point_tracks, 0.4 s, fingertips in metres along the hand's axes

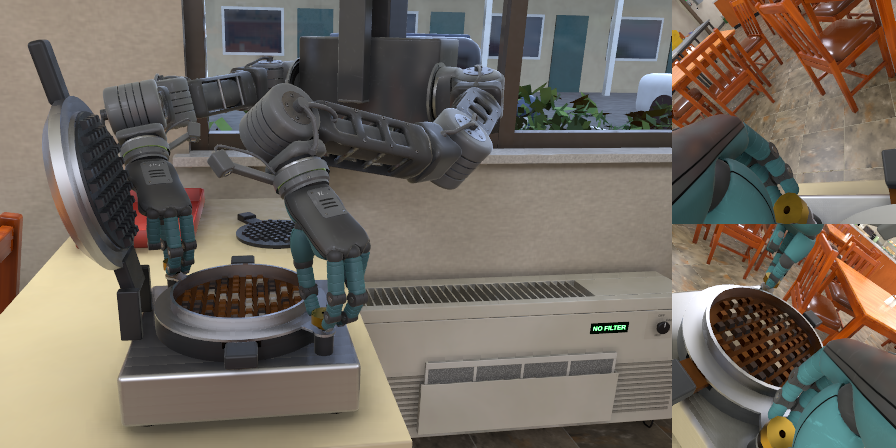R -220 50 821, -2 96 29, 50 26 -83, 21, tips 15 27 124, 25 63 125, 6 63 125, -10 42 56. L -13 97 673, -1 96 30, -64 -23 73, 22, tips 15 -27 124, 24 -64 125, 6 -64 125, -11 -43 55. Base. Camera 1261, 2 -96 -29
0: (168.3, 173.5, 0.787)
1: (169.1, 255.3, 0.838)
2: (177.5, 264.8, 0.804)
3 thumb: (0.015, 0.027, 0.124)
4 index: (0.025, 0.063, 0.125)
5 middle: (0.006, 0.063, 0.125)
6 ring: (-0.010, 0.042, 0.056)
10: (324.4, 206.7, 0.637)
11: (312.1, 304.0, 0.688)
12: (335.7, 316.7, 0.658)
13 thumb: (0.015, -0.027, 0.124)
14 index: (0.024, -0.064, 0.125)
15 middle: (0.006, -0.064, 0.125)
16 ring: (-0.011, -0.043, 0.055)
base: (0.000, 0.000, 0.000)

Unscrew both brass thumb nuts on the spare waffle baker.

0: (168.3, 173.1, 0.786)
1: (172.6, 254.0, 0.842)
2: (173.8, 265.4, 0.800)
3 thumb: (0.015, 0.024, 0.124)
4 index: (0.024, 0.066, 0.125)
5 middle: (0.006, 0.066, 0.126)
10: (325.3, 207.8, 0.637)
11: (315.9, 303.4, 0.692)
12: (333.5, 319.8, 0.653)
13 thumb: (0.016, -0.024, 0.124)
14 index: (0.024, -0.068, 0.125)
15 middle: (0.006, -0.067, 0.125)
16 ring: (-0.010, -0.042, 0.056)
